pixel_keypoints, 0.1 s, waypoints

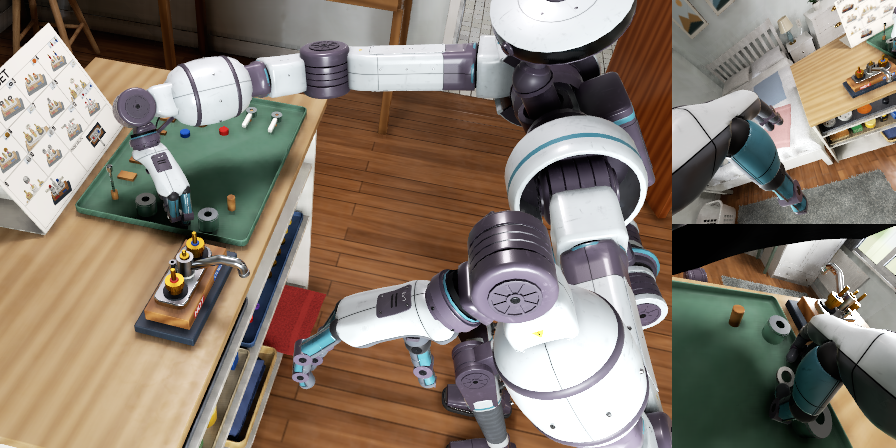R -360 -21 1568, -7 72 69, 54 60 -58, 25, tips 24 27 133, 25 90 135, 8 54 93. L 39 176 837, -7 72 69, 100 9 0, 119, tips 21 14 152, 30 -130 154, 6 -130 154. Camera 1927, 6 -73 -68

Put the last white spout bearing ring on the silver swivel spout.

R335423500337478499343493502t500500500i500500500m501500500 L542621500588725500474709500
